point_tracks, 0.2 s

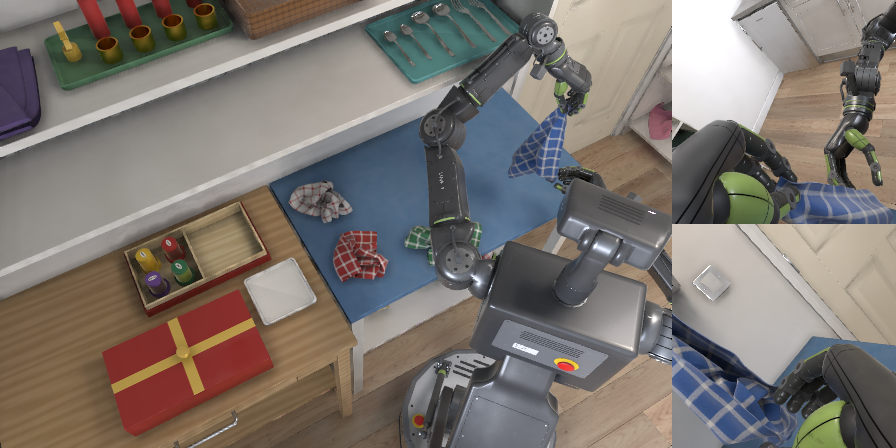R 604 -120 1477, -89 -26 37, 42 -77 47, 34, tips 15 22 124, 21 71 126, 4 72 125, -12 72 122, -28 74 109. L 551 -279 1334, 8 55 83, -94 -22 24, 0, tips 18 -49 122, 21 -63 125, 4 -46 125, -12 -51 121, -28 -53 110. Base. Camera 2206, -4 -54 -84
0: (609.2, 188.8, 1.433)
1: (558.6, 185.7, 1.464)
2: (563.2, 170.8, 1.490)
3: (0.015, 0.022, 0.124)
4: (0.021, 0.071, 0.126)
5: (0.004, 0.072, 0.125)
6: (-0.012, 0.072, 0.122)
7: (-0.028, 0.074, 0.109)
10: (577.2, 68.5, 1.234)
11: (559.0, 106.8, 1.336)
12: (567.7, 108.2, 1.331)
13: (0.018, -0.049, 0.122)
14: (0.021, -0.063, 0.125)
15: (0.004, -0.046, 0.125)
16: (-0.012, -0.051, 0.121)
17: (-0.028, -0.053, 0.110)
base: (0.000, 0.000, 0.000)

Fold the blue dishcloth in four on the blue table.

0: (603.3, 189.1, 1.436)
1: (552.9, 184.5, 1.470)
2: (558.5, 169.9, 1.495)
10: (577.3, 68.5, 1.234)
11: (559.0, 106.7, 1.336)
12: (567.7, 108.2, 1.331)
13: (0.016, -0.054, 0.120)
14: (0.021, -0.060, 0.124)
15: (0.004, -0.044, 0.123)
